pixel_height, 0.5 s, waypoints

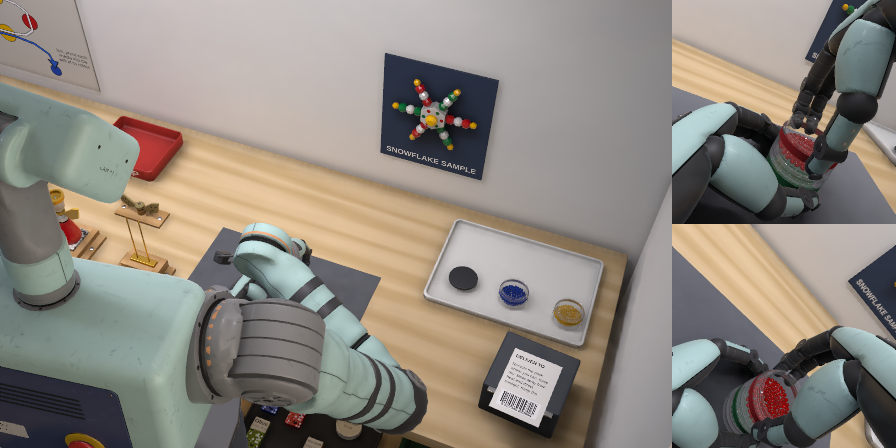R -85 1100 873, -1 100 0, 44 0 90, 42, tips 9 10 104, 19 64 105, 3 65 106. L -86 1134 869, 94 34 -5, -5 1 -100, 43, tips 14 -12 104, 19 -67 105, 5 -68 105. Base. Camera 1154, -1 74 67, 100 1 0

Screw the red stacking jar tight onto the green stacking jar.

R290276054500514499485t510532492i498481495m500486496 L290291018499499500485t504462486i498526493m499515497 B500500500
